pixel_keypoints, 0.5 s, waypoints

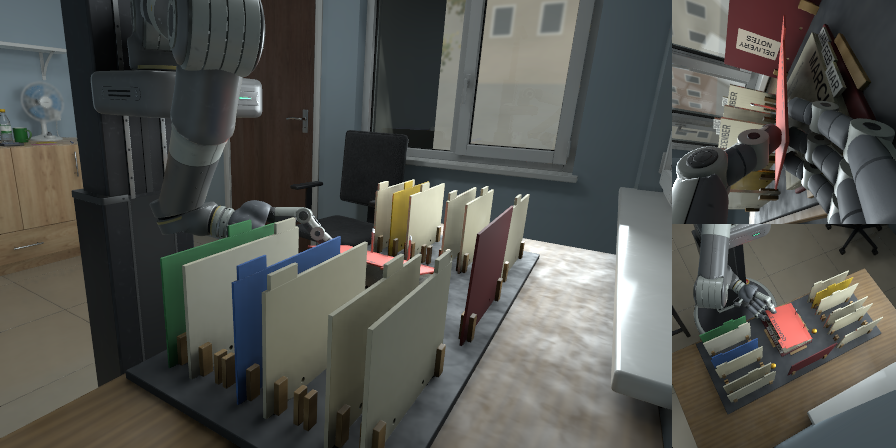R -29 45 808, 97 25 -3, -25 97 4, 1, tips 0 -14 176, 30 11 178, 0 10 178, -30 10 178. Base. Camera 342, 4 -96 -27

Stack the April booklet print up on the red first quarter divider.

R416512511478525511474546511t500497500i500504500m500504500r500504500
